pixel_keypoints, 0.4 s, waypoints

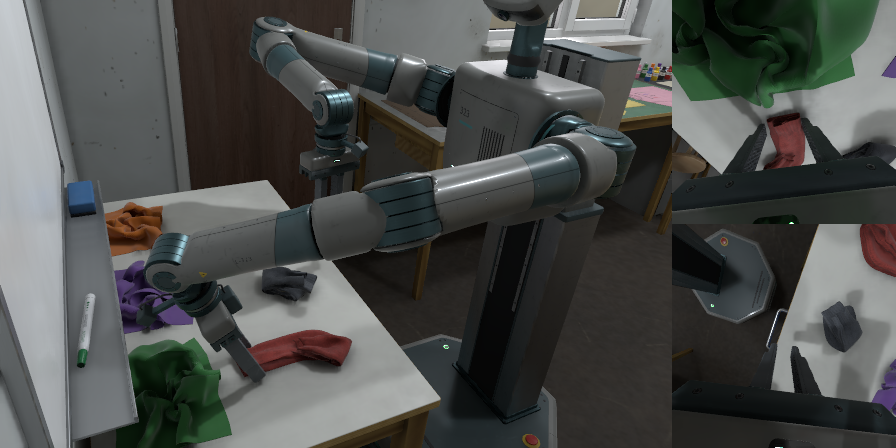R -20 -13 1191, -5 87 49, -81 25 -53, 26. L -154 241 926, 33 71 62, -45 -46 77, 66. Base. Camera 1469, 5 -87 -49

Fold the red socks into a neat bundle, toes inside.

R493418500499487500482494500 L382641502407681497420721507 B500500500
